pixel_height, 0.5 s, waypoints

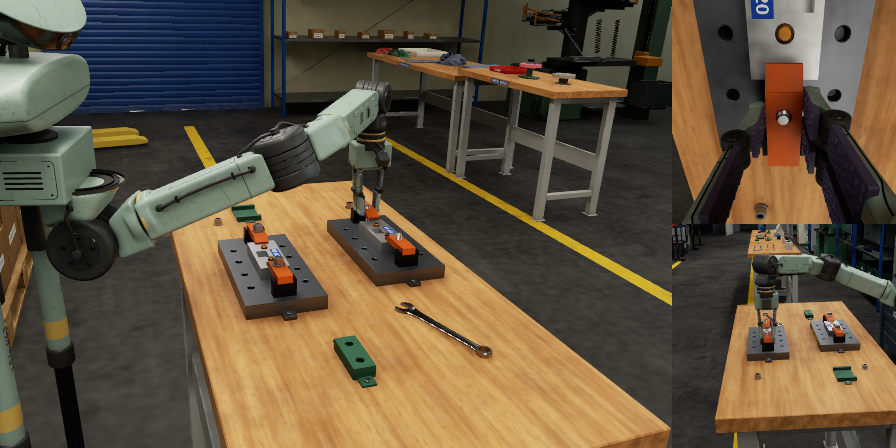R 87 456 1342, 0 100 1, -95 0 -33, 28. Base. Camera 540, 1 35 94, 100 -3 0

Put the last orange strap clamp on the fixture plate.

R366207075499499501473 B500500500
